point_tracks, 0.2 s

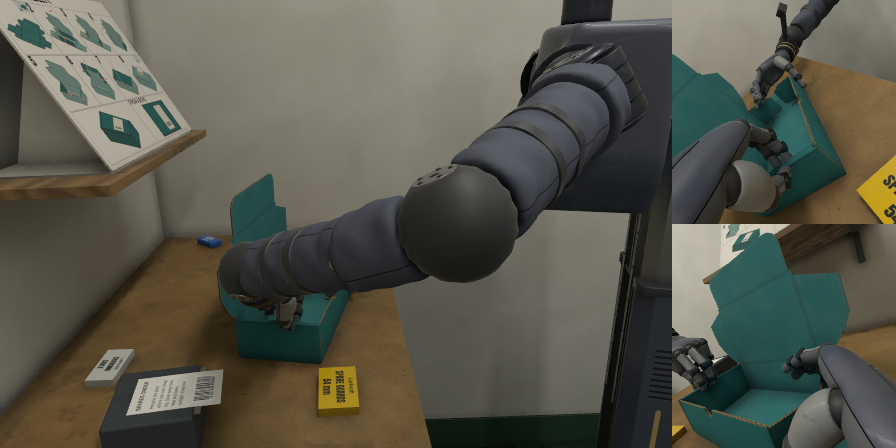R -18 101 1047, -21 65 -73, -94 -34 -4, 93, tips -7 -11 117, 21 97 125, 5 98 125, -12 115 120, -31 112 97. L -78 170 832, 1 85 53, -14 53 -84, 4, tips 17 -54 117, 23 -73 125, 7 -74 125, -10 -41 57, -22 -40 52. Base. Camera 487, -4 -95 -31
0: (338.2, 233.5, 1.134)
1: (352.5, 282.4, 1.049)
2: (300.0, 263.6, 1.045)
3: (-0.007, -0.011, 0.117)
4: (0.021, 0.097, 0.125)
5: (0.005, 0.098, 0.125)
6: (-0.012, 0.115, 0.120)
7: (-0.031, 0.112, 0.097)
10: (281.7, 269.0, 0.768)
11: (285.1, 333.8, 0.822)
12: (288.3, 323.5, 0.842)
13: (0.017, -0.054, 0.117)
14: (0.023, -0.073, 0.125)
15: (0.007, -0.074, 0.125)
16: (-0.010, -0.041, 0.057)
17: (-0.022, -0.040, 0.052)
base: (0.000, 0.000, 0.000)

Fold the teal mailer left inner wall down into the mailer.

0: (335.2, 236.3, 1.128)
1: (349.6, 285.2, 1.042)
2: (296.8, 267.2, 1.038)
3: (-0.007, -0.010, 0.117)
6: (-0.015, 0.112, 0.121)
7: (-0.031, 0.112, 0.098)
10: (275.7, 274.0, 0.756)
11: (279.9, 338.8, 0.811)
12: (282.7, 329.9, 0.828)
13: (0.018, -0.063, 0.113)
14: (0.022, -0.061, 0.123)
15: (0.006, -0.063, 0.122)
17: (-0.021, -0.041, 0.052)
